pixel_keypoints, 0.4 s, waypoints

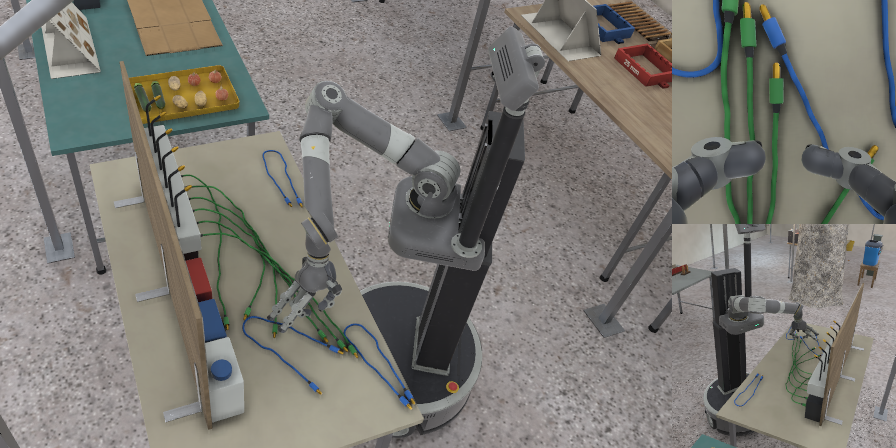R -62 252 1929, -7 85 52, -81 25 -52, 27, tips 0 -26 158, 30 125 157, 0 24 160, -30 125 157. Base. Camera 2454, 9 -68 -73

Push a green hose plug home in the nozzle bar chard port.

R482583498488628501473638498t500500500i500500500m500501500r500500500 B500500500
